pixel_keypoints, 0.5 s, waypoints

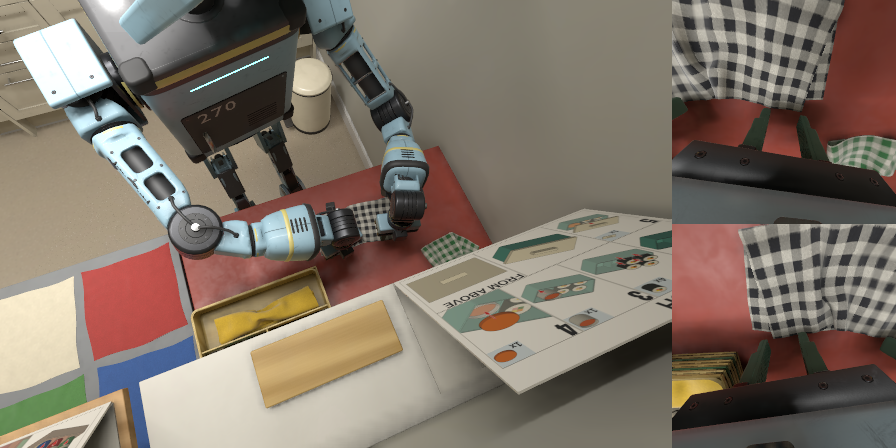R 7 76 953, -4 33 94, 86 -48 20, 40. L 161 35 971, -4 38 92, 99 -12 9, 38. Base. Camera 964, 4 -33 -94

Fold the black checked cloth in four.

R503521504495545504509532502 L561493504561515503542519503
